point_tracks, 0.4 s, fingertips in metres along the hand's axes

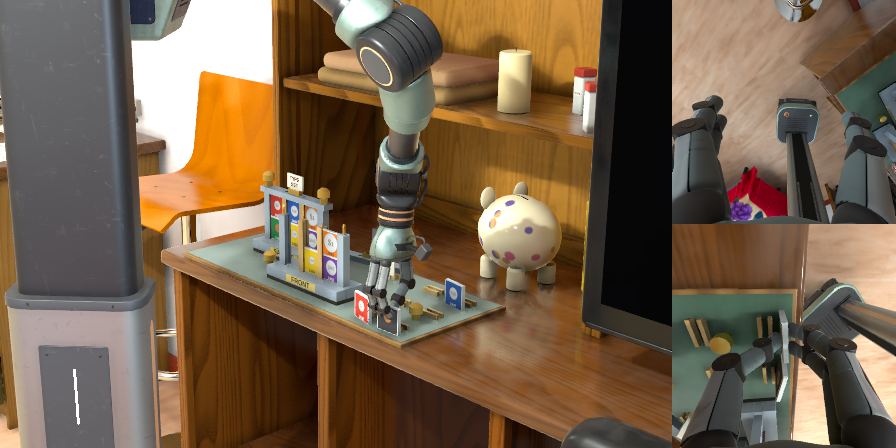R 91 143 1895, -6 97 24, -72 13 -69, 1, tips 0 -9 145, 12 10 146, -12 9 146. L -497 -225 2320, 0 96 29, 100 2 -7, 126, tips 0 75 145, 12 -74 147, -12 -74 147. Base. Camera 741, 0 -96 -29
0: (393.4, 239.1, 1.867)
1: (392.8, 306.1, 1.903)
2: (384.3, 308.3, 1.888)
3 thumb: (0.000, -0.009, 0.145)
4 index: (0.012, 0.010, 0.146)
5 middle: (-0.012, 0.009, 0.146)
10: (93.1, 57.4, 2.286)
11: (131.2, 115.4, 2.315)
12: (62.3, 114.5, 2.325)
13 thumb: (0.000, 0.075, 0.145)
14 index: (0.012, -0.074, 0.147)
15 middle: (-0.012, -0.074, 0.147)
base: (0.000, 0.000, 0.000)

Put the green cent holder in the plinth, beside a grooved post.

0: (393.7, 234.7, 1.865)
1: (392.9, 301.9, 1.901)
2: (384.9, 304.0, 1.887)
3 thumb: (0.000, 0.019, 0.127)
4 index: (0.012, -0.012, 0.135)
5 middle: (-0.012, -0.014, 0.134)
